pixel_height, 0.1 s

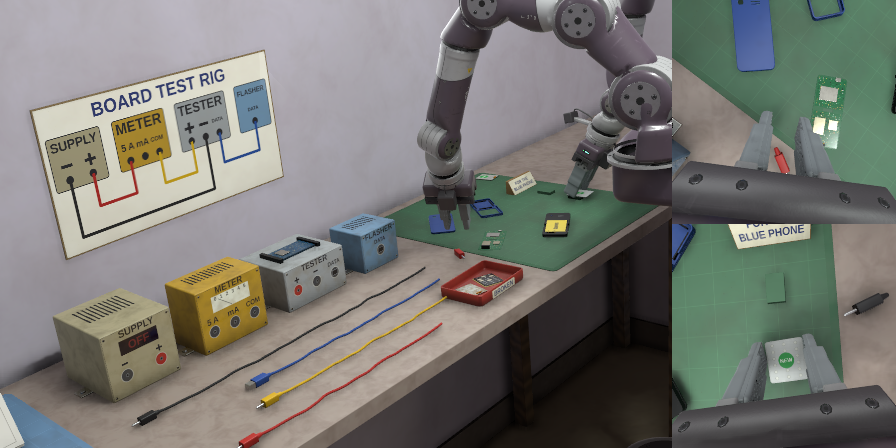R 462 662 1928, -36 90 26, 64 3 77, 42. L 167 630 1712, 13 89 43, 95 1 -30, 28. Base. Camera 686, -4 33 94, 99 12 0

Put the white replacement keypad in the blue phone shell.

R576185025500500500498 B500500500
